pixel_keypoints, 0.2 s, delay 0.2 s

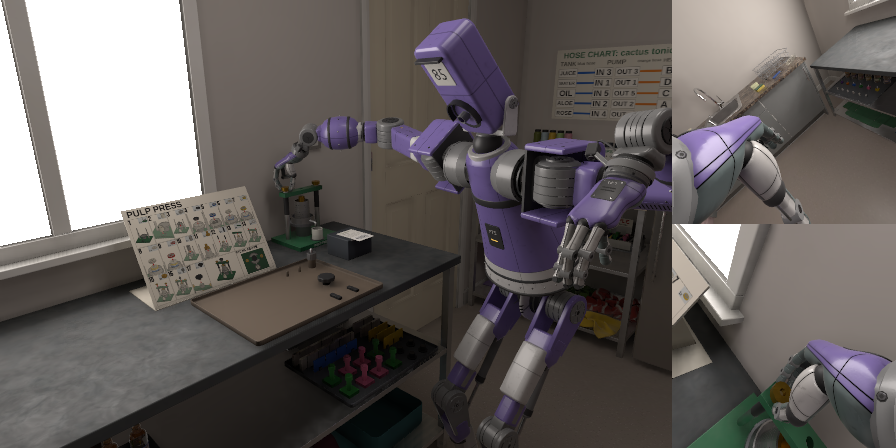R -187 -136 1803, 4 96 29, -91 -8 40, 23, tips 14 28 124, 24 67 125, 6 65 124, -10 41 64. L 380 65 737, 3 96 29, 84 -19 52, 96, tips 15 12 123, 21 -106 124, 4 -106 125, -13 -107 122. Base. Camera 611, -3 -96 -29

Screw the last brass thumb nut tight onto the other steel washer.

R447396500449445498448443502t503515496i499492498m499492497r500500497 L755448500 B500500500
